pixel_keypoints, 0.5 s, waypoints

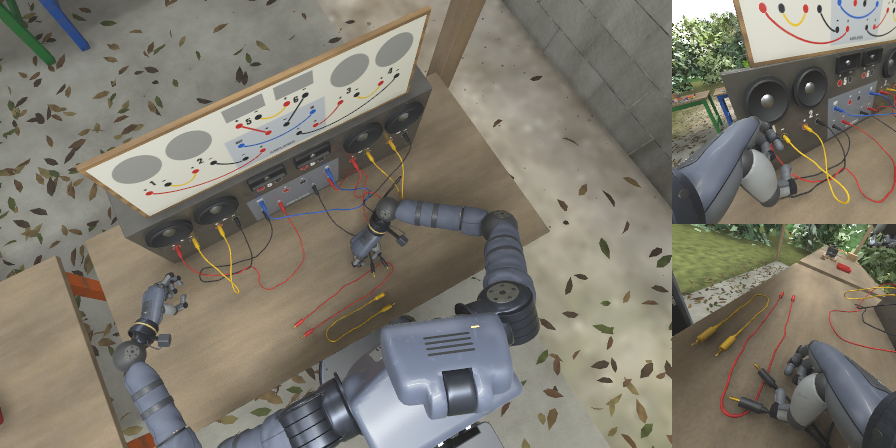R 105 123 1367, 17 54 82, -86 49 -14, 12, tips 19 27 108, 17 65 108, 6 43 74, -10 40 66, -22 39 60. L -418 180 1148, 44 -15 89, 26 96 3, 12, tips 17 -28 106, 17 -66 108, 7 -44 74, -10 -40 66, -21 -39 60. Base. Camera 1355, 0 -29 -96

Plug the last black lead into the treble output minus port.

R535527491538555490531558492t499501499i500500500m500500500r500500501l500500499 L313616500350602500347589500t500500500i500500500m500500500r500500500l501500500 B500500500
